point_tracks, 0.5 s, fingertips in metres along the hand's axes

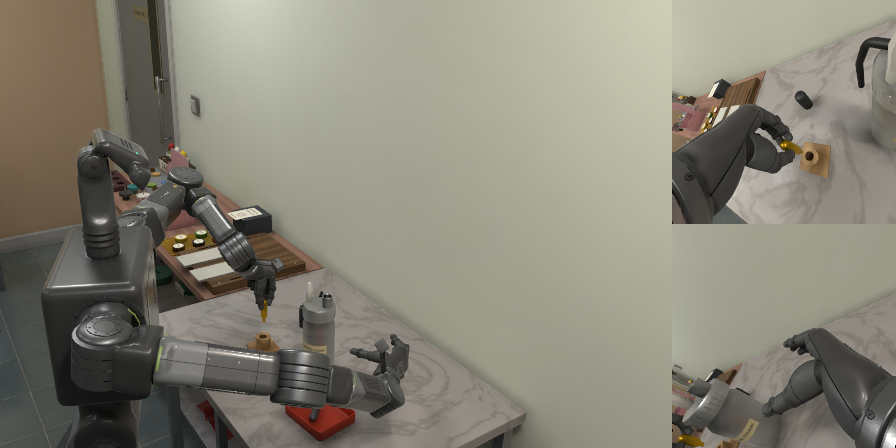R 94 291 1574, -48 -18 86, 87 -17 46, 96, tips 15 -10 123, 21 102 125, 4 104 126, -12 104 122, -28 103 103. L -193 210 1748, -3 92 39, -36 35 -86, 11, tips 15 -34 124, 24 -60 125, 6 -60 126, -10 -40 61, -21 -39 55. Base. Camera 1021, 2 -92 -39
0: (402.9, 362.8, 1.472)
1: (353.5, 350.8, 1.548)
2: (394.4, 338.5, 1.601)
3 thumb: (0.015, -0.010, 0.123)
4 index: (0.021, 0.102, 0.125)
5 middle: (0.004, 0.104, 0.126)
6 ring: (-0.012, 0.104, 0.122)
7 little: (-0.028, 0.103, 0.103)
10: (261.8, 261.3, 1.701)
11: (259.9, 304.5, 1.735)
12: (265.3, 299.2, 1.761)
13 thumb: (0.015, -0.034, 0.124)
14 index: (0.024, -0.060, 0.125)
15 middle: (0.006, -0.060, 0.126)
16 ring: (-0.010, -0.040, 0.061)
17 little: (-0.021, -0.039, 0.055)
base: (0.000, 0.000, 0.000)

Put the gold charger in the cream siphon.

0: (403.0, 362.9, 1.472)
1: (353.5, 350.8, 1.548)
2: (394.5, 338.6, 1.601)
3 thumb: (0.015, -0.011, 0.124)
4 index: (0.021, 0.104, 0.125)
5 middle: (0.004, 0.105, 0.126)
6 ring: (-0.012, 0.105, 0.122)
10: (280.9, 227.7, 1.666)
11: (278.2, 271.2, 1.706)
12: (283.8, 268.7, 1.720)
13 thumb: (0.016, -0.047, 0.120)
14 index: (0.023, -0.054, 0.123)
15 middle: (0.006, -0.053, 0.123)
16 ring: (-0.010, -0.041, 0.057)
17 little: (-0.021, -0.040, 0.052)
